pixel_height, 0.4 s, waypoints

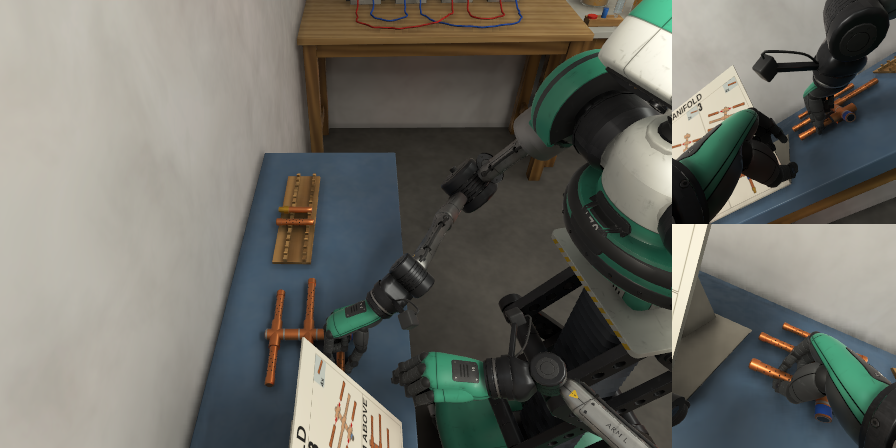R -19 817 470, -14 92 -35, -99 -15 1, 3, tips 15 34 125, 16 59 125, 7 45 63, -10 43 56, -22 42 51. L 99 761 403, -54 83 14, 84 54 -3, 20, tips 15 -22 124, 15 -71 126, 6 -43 74, -10 -40 66, -22 -39 60. Base. Camera 837, -2 69 72, 100 3 0

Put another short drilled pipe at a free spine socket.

R340362020500500500497t502516495i502485494m500500500r500500500l501499501 L408382076500500500499t500500500i500501500m500501500r500501500l500501500 B500500500
